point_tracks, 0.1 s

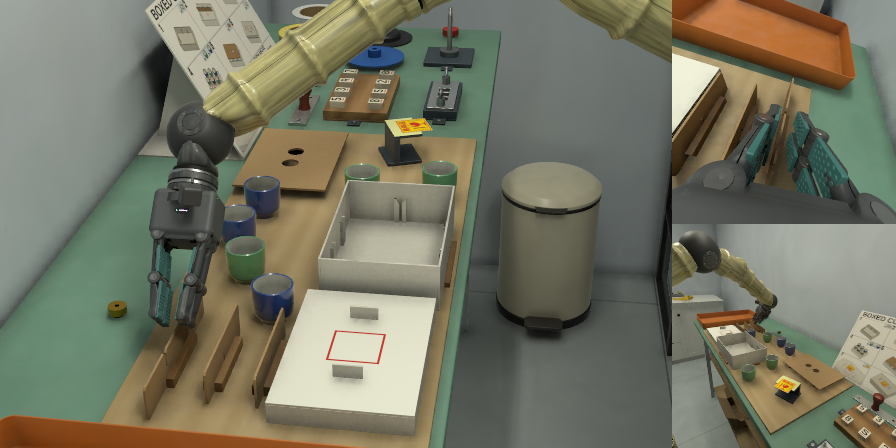R -198 103 1361, -10 95 -31, -99 -6 16, 20. Base. Camera 1614, -3 -88 -47
0: (187.0, 215.1, 1.398)
1: (188.5, 309.1, 1.358)
2: (157.0, 306.8, 1.364)
base: (0.000, 0.000, 0.000)

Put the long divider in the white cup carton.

0: (186.3, 231.9, 1.399)
1: (187.4, 326.3, 1.358)
2: (155.8, 323.9, 1.365)
